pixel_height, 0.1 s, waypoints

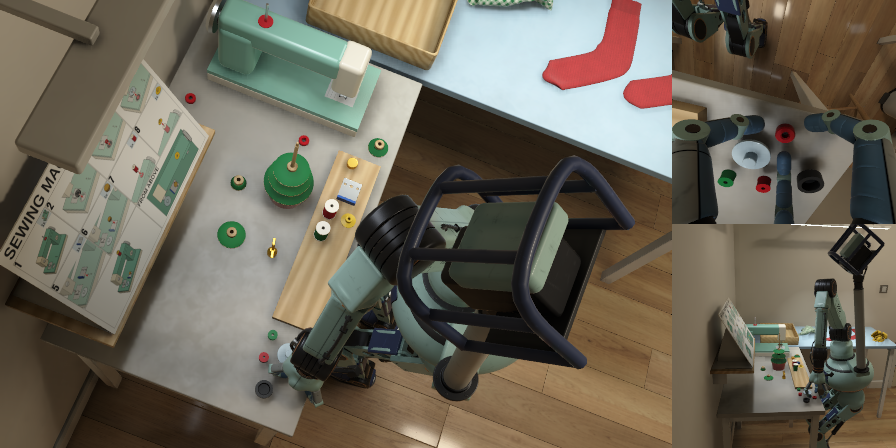R 160 1620 239, -1 100 0, -56 -1 -83, 50, tips 0 -32 137, 29 17 138, -29 17 139. Base. Camera 1637, 13 93 33, 99 -14 0

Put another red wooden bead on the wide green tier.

R296374018500503500497t500501497i498499495m503498493 B500500500
